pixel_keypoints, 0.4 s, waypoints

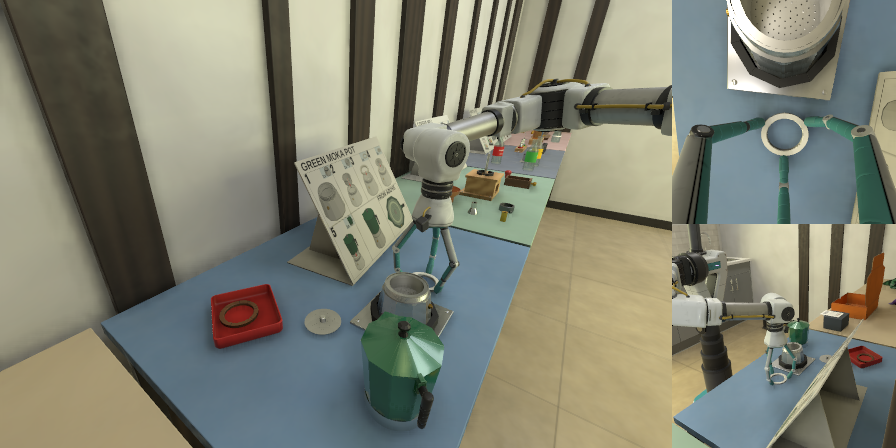R 201 126 704, 0 91 42, -49 -36 79, 69, tips 0 -40 200, 36 21 200, -36 21 200. Camera 419, 0 -91 -41

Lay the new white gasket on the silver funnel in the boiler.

R596459428603552434575526432t500501500i498499500m502499500
